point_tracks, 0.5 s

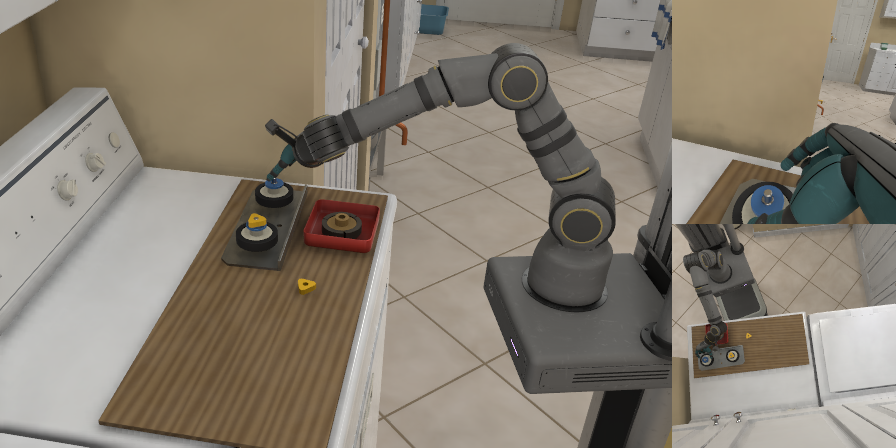R -110 -106 1410, -62 52 58, 31 -53 79, 34, tips 13 8 105, 12 72 105, 5 37 57. Camera 782, 2 -84 -54
0: (315.7, 129.2, 1.340)
1: (271.6, 173.5, 1.389)
2: (282.2, 160.1, 1.432)
3: (0.013, 0.008, 0.105)
4: (0.012, 0.072, 0.105)
5: (0.005, 0.037, 0.057)

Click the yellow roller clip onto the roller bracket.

0: (339.0, 147.1, 1.255)
1: (298.9, 206.5, 1.283)
2: (298.9, 188.0, 1.333)
3: (0.013, 0.003, 0.105)
4: (0.012, 0.075, 0.105)
5: (0.005, 0.037, 0.061)
